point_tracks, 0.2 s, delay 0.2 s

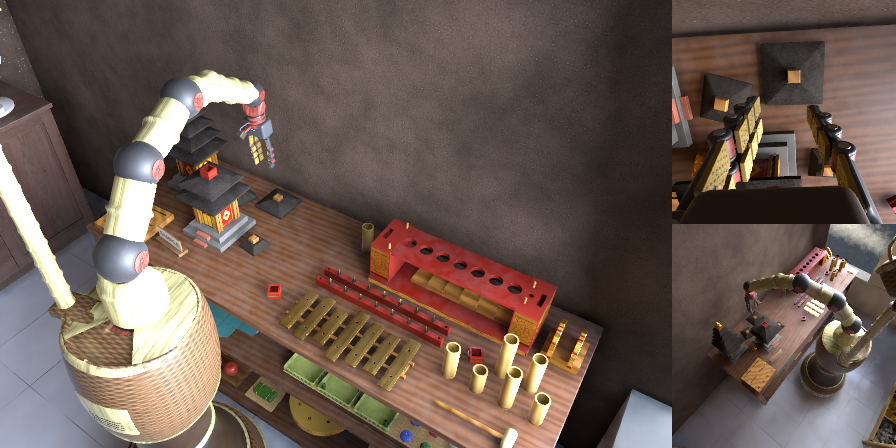R -258 -233 2056, 6 69 72, 82 37 -44, 51. Base. Camera 1422, -2 -74 -67
0: (258.2, 131.9, 1.970)
1: (256.2, 155.6, 2.072)
2: (271.1, 161.9, 2.041)
base: (0.000, 0.000, 0.000)

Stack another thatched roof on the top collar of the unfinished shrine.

0: (272.0, 151.1, 2.042)
1: (267.9, 174.1, 2.140)
2: (282.4, 180.7, 2.109)
